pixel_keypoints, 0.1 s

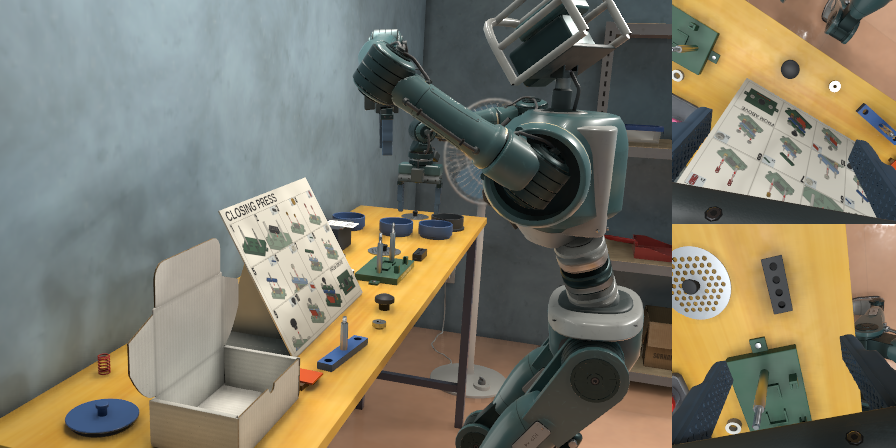R 222 -42 1976, -2 97 23, 95 9 -31, 87. L 106 -166 1558, 2 97 23, -2 23 -97, 110. Base. Camera 544, 3 -97 -22

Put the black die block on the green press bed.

R584436517569499514595503519 L524291476542384482515373477 B500500500
